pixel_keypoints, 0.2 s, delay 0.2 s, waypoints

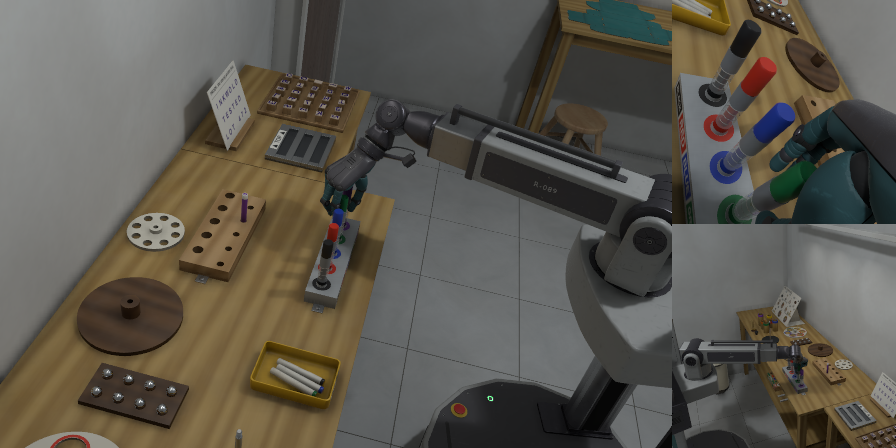R 14 -32 1489, -14 78 61, -81 26 -52, 33, tips 15 23 121, 24 71 123, 6 72 123, -9 31 76, -18 31 68. Camera 1021, 13 -77 -62

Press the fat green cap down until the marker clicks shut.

R513378471516444474494454471t500500500i500501500m500499500r500500501l500501503
